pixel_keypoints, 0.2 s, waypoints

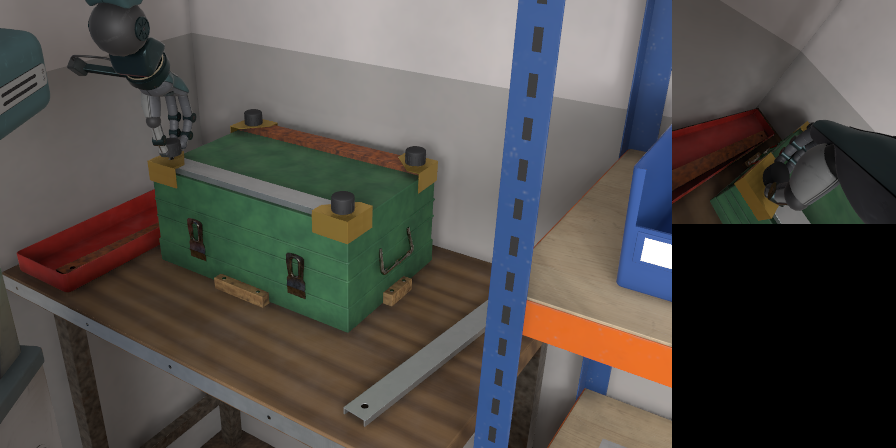R -262 -130 1184, 1 89 46, 34 -43 84, 24, tips 15 25 124, 21 64 126, 4 63 125. Base. Camera 634, -1 -89 -46

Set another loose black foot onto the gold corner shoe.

R327270501328386501342372501t500499500i500501500m500501500 B500500500
